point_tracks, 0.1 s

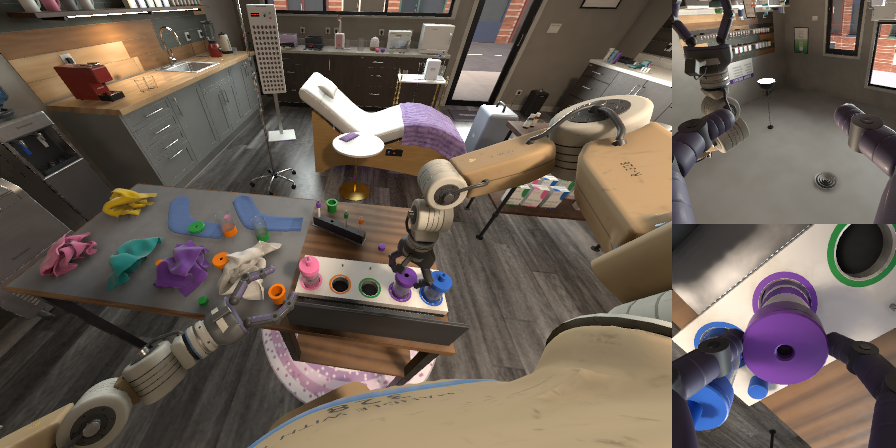R 194 146 621, 2 69 72, -69 -51 51, 51, tips 0 -33 145, 0 34 146. L -120 128 480, 73 -48 48, -68 -53 51, 69, tips 0 43 146, 0 -42 147. Base. Head -22 46. Camera 1513, 1 -70 -71
0: (415.6, 249.2, 0.535)
1: (416.3, 283.9, 0.603)
2: (394.5, 267.8, 0.639)
3: (0.000, -0.033, 0.145)
4: (0.000, 0.034, 0.146)
10: (224.4, 321.3, 0.422)
11: (267.9, 269.5, 0.503)
12: (290.8, 297.0, 0.458)
13: (0.000, 0.043, 0.146)
14: (0.000, -0.042, 0.147)
base: (0.000, 0.000, 0.000)
head: (-0.385, 0.801)

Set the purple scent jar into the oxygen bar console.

0: (415.6, 249.5, 0.536)
1: (415.0, 283.1, 0.606)
2: (395.8, 268.9, 0.638)
3: (0.000, -0.034, 0.145)
4: (0.000, 0.035, 0.146)
10: (224.5, 321.1, 0.422)
11: (267.9, 269.3, 0.503)
12: (291.0, 296.9, 0.457)
14: (0.000, -0.043, 0.146)
